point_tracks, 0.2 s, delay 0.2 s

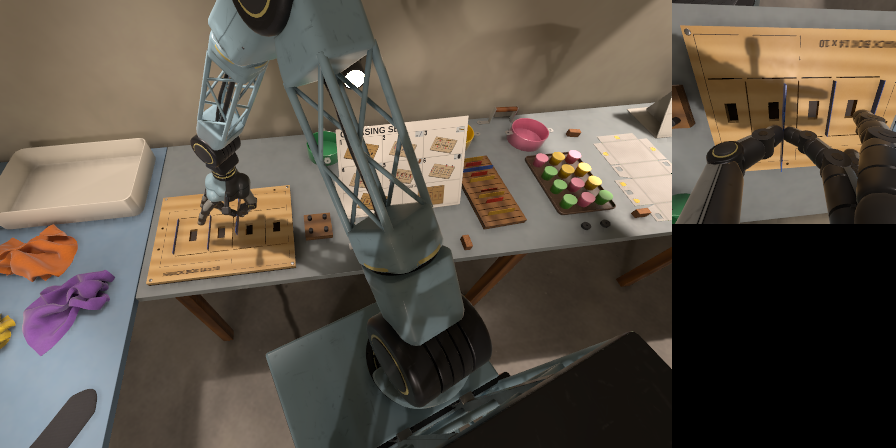R -299 -38 978, -9 53 84, -99 2 -12, 0, tips 0 -12 175, 30 98 175, 0 8 177, -30 99 175. Base. Head -25 56. Camera 922, 0 -55 -83
0: (228.0, 185.5, 0.876)
1: (238.9, 210.5, 0.979)
2: (232.0, 210.6, 0.976)
3: (0.000, -0.012, 0.175)
4: (0.030, 0.098, 0.175)
5: (0.000, 0.008, 0.177)
6: (-0.030, 0.099, 0.175)
base: (0.000, 0.000, 0.000)
head: (-0.437, 0.983)

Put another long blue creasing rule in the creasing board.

0: (217.9, 197.5, 0.918)
1: (228.9, 220.0, 1.021)
2: (222.3, 220.4, 1.018)
3: (0.000, -0.003, 0.171)
5: (0.000, -0.006, 0.170)
